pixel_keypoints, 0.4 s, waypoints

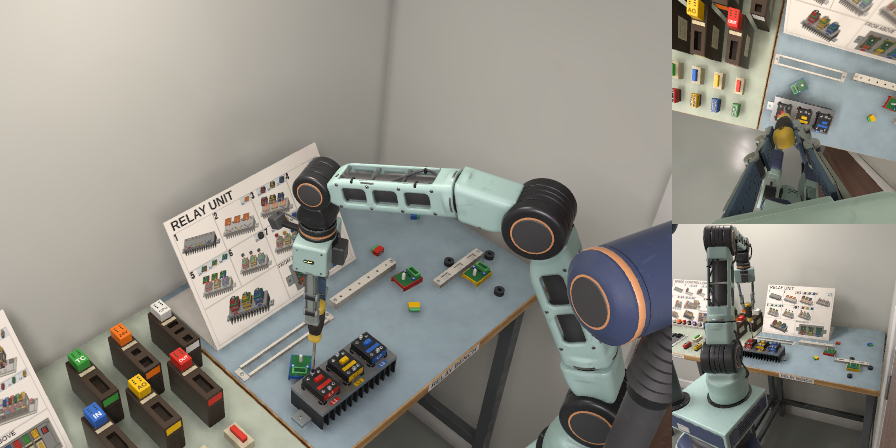R -37 150 1523, -3 76 64, 28 -61 74, 31. Base. Camera 1382, 4 -76 -65

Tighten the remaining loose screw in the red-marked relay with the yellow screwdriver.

R479553501467630508488621493 B500500500
